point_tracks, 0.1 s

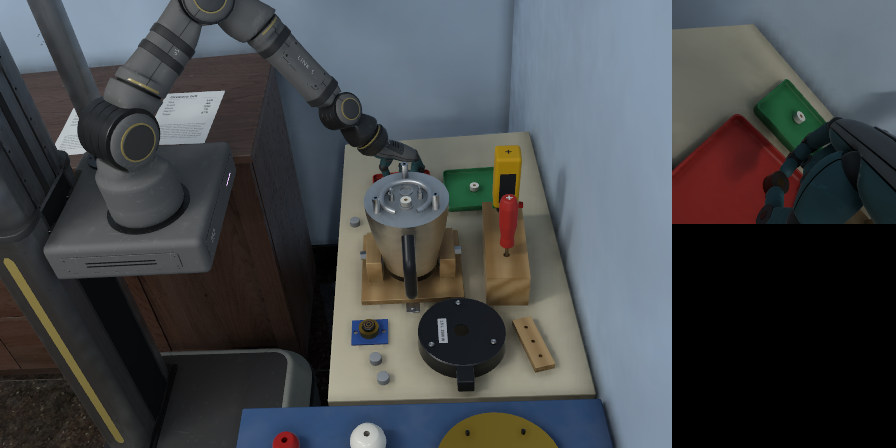R 137 -85 1428, 12 73 67, 99 -6 -12, 7, tips 15 25 90, 15 51 92, 6 38 53. Base. Camera 952, -13 -73 -67
0: (399.2, 132.1, 1.348)
1: (396.3, 181.3, 1.430)
2: (409.6, 180.4, 1.427)
3: (0.015, 0.025, 0.090)
4: (0.015, 0.051, 0.092)
5: (0.006, 0.038, 0.053)
base: (0.000, 0.000, 0.000)

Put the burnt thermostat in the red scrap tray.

0: (399.5, 142.8, 1.369)
1: (398.4, 190.4, 1.451)
2: (408.3, 189.7, 1.449)
3: (0.016, 0.032, 0.088)
4: (0.016, 0.043, 0.088)
